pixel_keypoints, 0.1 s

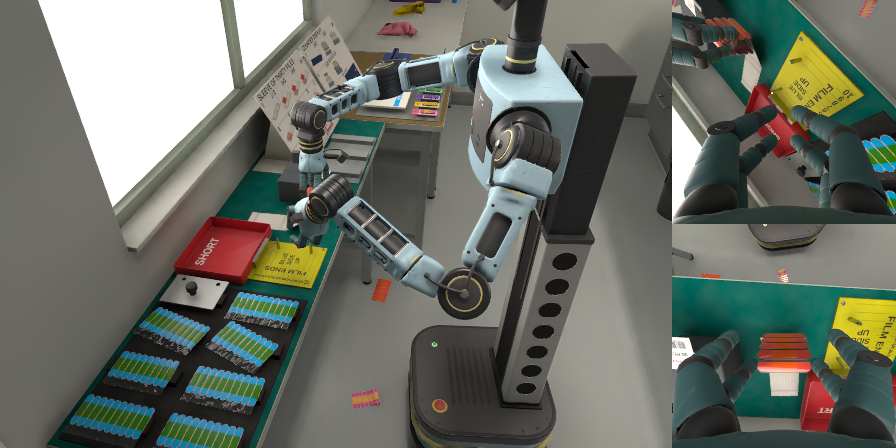R -54 -84 1382, 5 80 60, -18 60 -78, 92, tips 18 -54 131, 19 54 132, -19 39 132, -19 -39 132. L -84 14 1197, -34 30 89, 27 94 -21, 13, tips 19 15 131, 19 -15 131, -19 -15 131, -19 15 131. Base. Camera 1675, -3 -80 -60

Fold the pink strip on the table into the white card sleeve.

R474402509482442511473479507t500500500i500500500m500496500r500504500 L479482500t500500500i500500499m500500500r500500500 B500500500
